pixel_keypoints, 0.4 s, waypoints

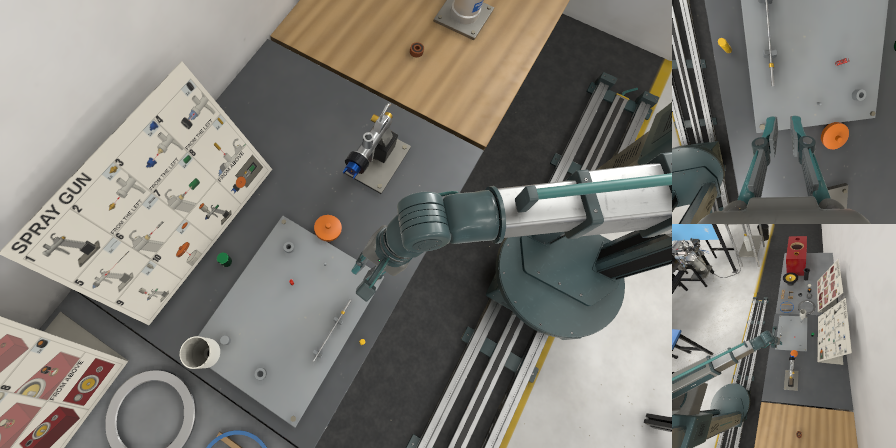R 56 90 797, -31 41 86, -82 -57 -3, 16. Base. Camera 856, 0 -32 -95

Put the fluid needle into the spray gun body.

R541562521526608510511593513 B501500500
